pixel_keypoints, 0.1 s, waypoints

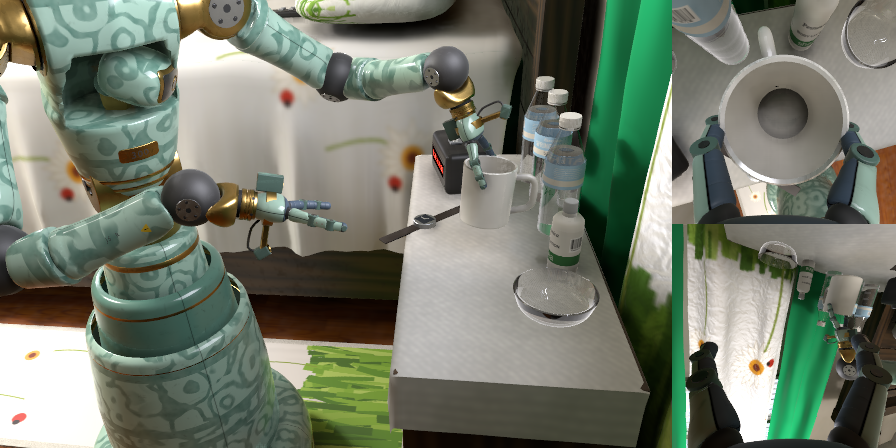R -3 -10 714, 97 12 21, -18 -25 95, 83, tips 0 -56 93, 0 55 93. L 238 -80 904, 43 88 22, -44 42 -79, 75, tips 0 43 97, 0 -42 98. Camera 526, -7 -87 -49

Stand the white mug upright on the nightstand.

R400468500t500500500i500501500 L625329528648445536659417521t500467500i500553488
